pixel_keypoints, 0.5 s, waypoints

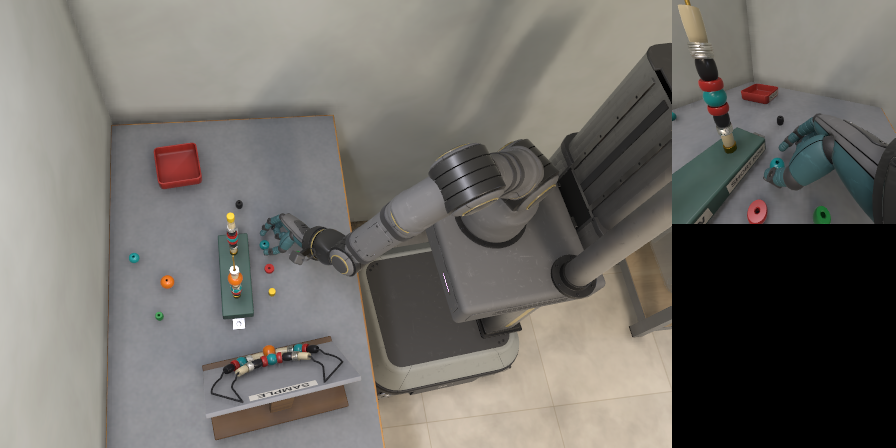R -141 35 1263, -73 41 54, -22 -90 38, 18, tips 13 18 105, 13 61 105, 5 37 56. Base. Camera 1959, 11 -42 -90

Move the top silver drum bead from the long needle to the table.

R465515345420574351416540355t500500500i500501500m500500506 B500500500
